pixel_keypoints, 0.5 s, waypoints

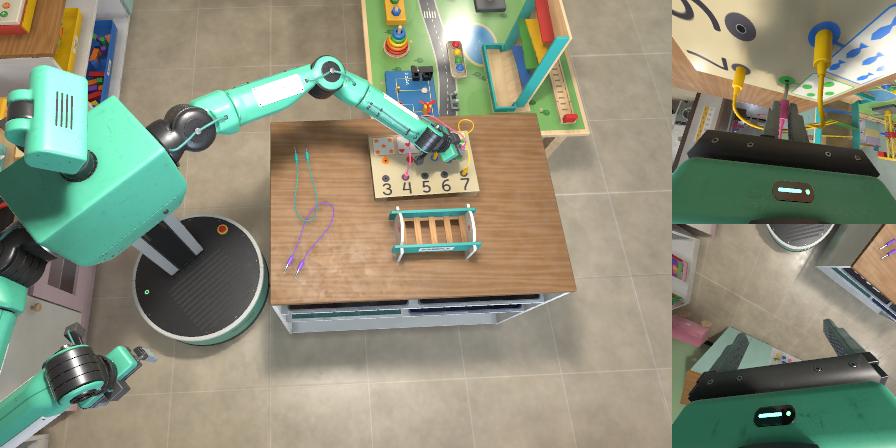R -425 315 950, -1 35 94, 72 -65 25, 110. L 422 -255 1590, 67 5 74, -30 -90 33, 12. Base. Camera 1491, 1 -35 -94

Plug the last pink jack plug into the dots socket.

R265726500265765500318695500 L602384516619390514620396516 B500500500
